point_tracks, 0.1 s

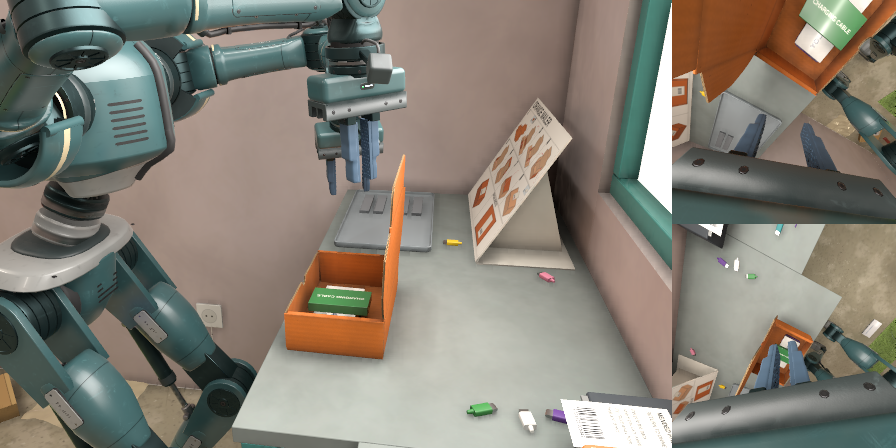R 32 -67 730, 7 93 37, -87 23 -42, 13. L 24 -70 1047, 2 78 62, -99 12 -11, 49. Base. Camera 519, -1 -93 -37
0: (355.1, 71.2, 0.686)
1: (371.6, 166.7, 0.737)
2: (348.9, 171.9, 0.723)
10: (347.6, 124.6, 0.973)
11: (329.3, 186.1, 1.044)
12: (367.2, 181.9, 1.051)
base: (0.000, 0.000, 0.000)

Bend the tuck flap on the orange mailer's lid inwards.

0: (362.1, 69.0, 0.704)
1: (377.8, 162.4, 0.755)
2: (355.8, 167.3, 0.741)
10: (348.0, 117.3, 0.981)
11: (332.2, 176.1, 1.059)
12: (368.1, 174.8, 1.057)
